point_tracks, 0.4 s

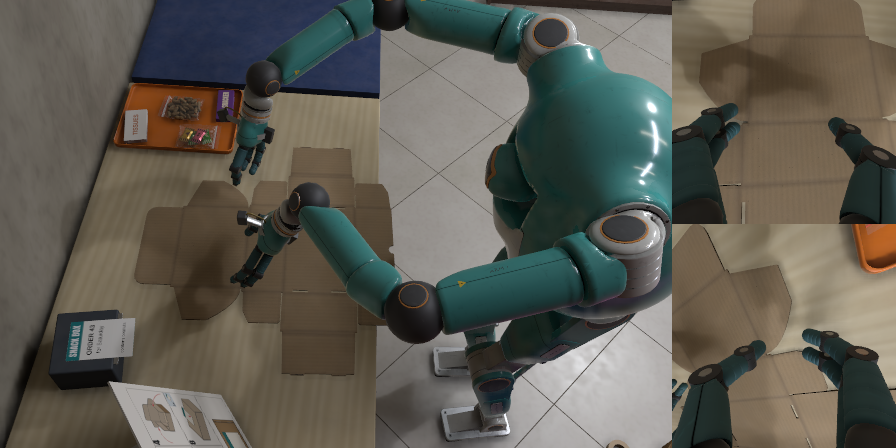R -205 -113 1453, -26 75 61, 32 -53 78, 40, tips 0 -29 145, 12 28 147, -12 28 147. L -182 63 1331, -58 43 69, 8 -82 57, 100, tips 0 59 146, 12 -58 147, -12 -58 147. Base. Camera 1171, 4 -58 -81
0: (252.1, 126.2, 1.380)
1: (235.9, 178.2, 1.430)
2: (247.7, 165.4, 1.477)
3: (0.000, -0.029, 0.145)
4: (0.012, 0.028, 0.147)
5: (-0.012, 0.028, 0.147)
10: (275.3, 228.9, 1.248)
11: (249.3, 229.5, 1.365)
12: (239.9, 279.9, 1.296)
13: (0.000, 0.059, 0.146)
14: (0.012, -0.058, 0.147)
15: (-0.012, -0.058, 0.147)
base: (0.000, 0.000, 0.000)

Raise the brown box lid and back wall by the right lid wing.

0: (231.5, 129.8, 1.383)
1: (215.3, 181.0, 1.434)
2: (233.0, 170.4, 1.479)
3: (0.000, -0.029, 0.146)
10: (266.7, 224.9, 1.298)
11: (237.5, 228.8, 1.410)
12: (228.4, 274.9, 1.333)
13: (0.000, 0.059, 0.145)
